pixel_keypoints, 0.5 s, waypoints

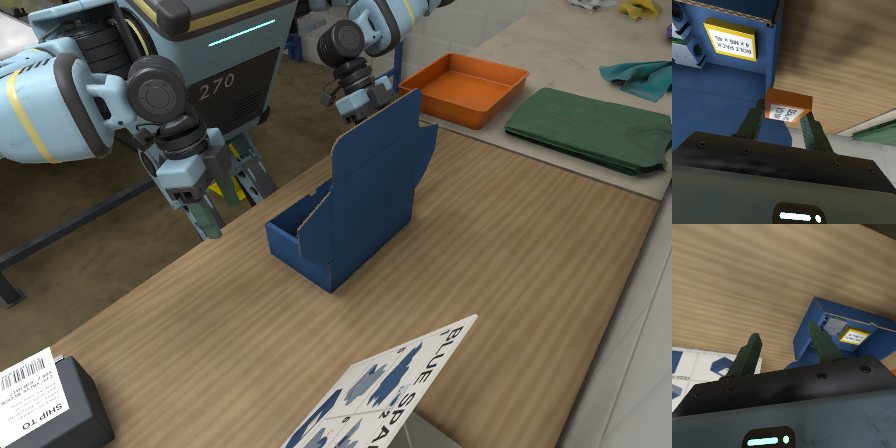R -177 -15 666, 23 75 62, 20 -66 72, 66. L 102 -156 846, 45 85 26, 68 -52 52, 48. Base. Camera 595, -4 -74 -68

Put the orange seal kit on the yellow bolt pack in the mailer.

R353387500376512500397459500 L494351444533425452512449452 B500500500
